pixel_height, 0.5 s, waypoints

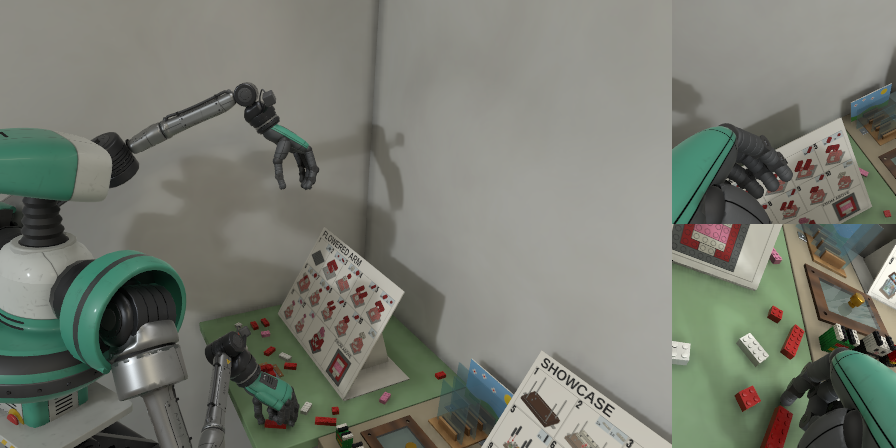R -104 863 934, 0 100 1, 100 0 -6, 34, tips 15 13 124, 15 80 126, 6 43 74, -10 40 66, -22 40 59. L -79 379 1146, 5 94 -35, -91 -10 -40, 45, tips 15 -17 124, 21 -77 125, 4 -77 125, -13 -77 122, -28 -80 109. Base. Camera 878, 1 38 92, 100 -3 0

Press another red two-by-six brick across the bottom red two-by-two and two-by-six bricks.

R276420013500500500493t500504500i500495500m500500500r500500500l500500500 L294183500500500500501t500500500i500500500m500500500l500500500 B500500500
